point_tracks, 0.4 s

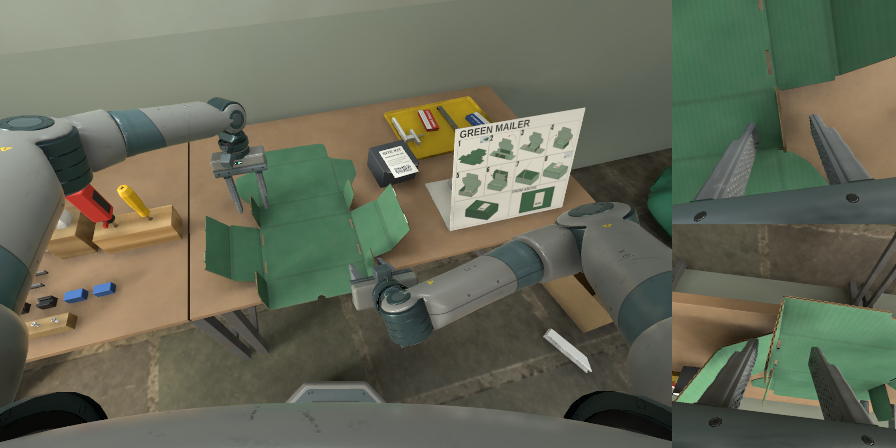R 75 104 752, -15 -18 97, -98 18 -12, 60. L -232 -52 863, 6 73 68, -97 19 -12, 60. Base. Head 0 56. Camera 738, 0 -55 -83
0: (380.0, 283.9, 0.636)
1: (381.3, 262.4, 0.757)
2: (349.8, 268.9, 0.748)
10: (240.9, 167.9, 0.782)
11: (237.6, 207.0, 0.858)
12: (266.5, 201.9, 0.868)
base: (0.000, 0.000, 0.000)
head: (-0.001, 0.978)

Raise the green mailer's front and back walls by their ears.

0: (380.2, 283.9, 0.636)
1: (373.7, 264.0, 0.755)
2: (357.9, 267.2, 0.750)
10: (240.9, 167.9, 0.782)
11: (244.9, 205.8, 0.861)
12: (259.4, 203.2, 0.865)
head: (-0.001, 0.977)
